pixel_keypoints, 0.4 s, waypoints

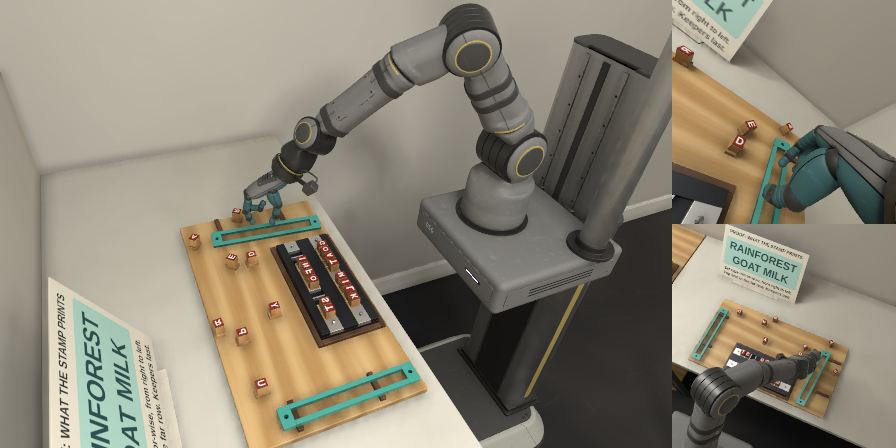R -151 -8 1062, -4 77 63, -100 1 -7, 16, tips 12 20 104, 12 59 105, 6 37 62. Base. Camera 754, 5 -77 -63

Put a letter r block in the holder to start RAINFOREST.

R396387568407459561393457565t500500500i500499500m500500500 B500500500
